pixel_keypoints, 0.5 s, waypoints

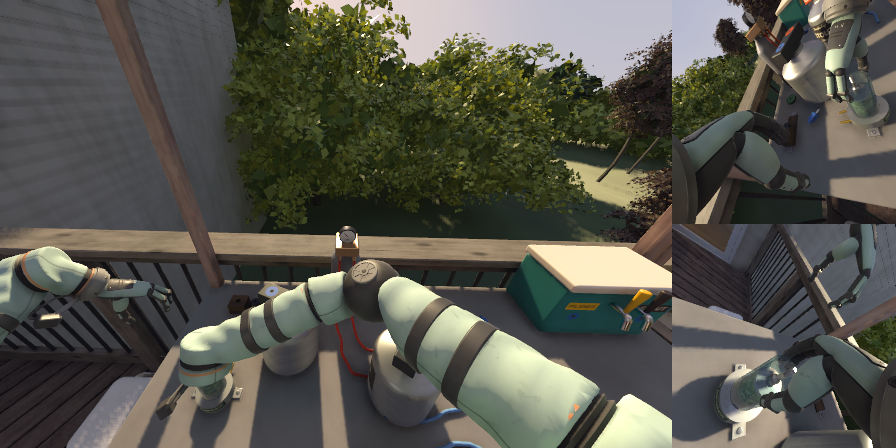R -296 326 504, -4 84 54, -75 -38 54, 46, tips 13 10 104, 20 68 105, 4 69 105. L -442 210 530, -1 85 53, -80 31 -51, 54, tips 13 -6 105, 20 -72 106, 5 -72 105. Base. Camera 667, 1 -85 -53

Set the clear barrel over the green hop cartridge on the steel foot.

R350666512376725513361708485t503534490i499482496m501483495 L289576501292644497334618504t500501500i500500500m500500500 B501500500
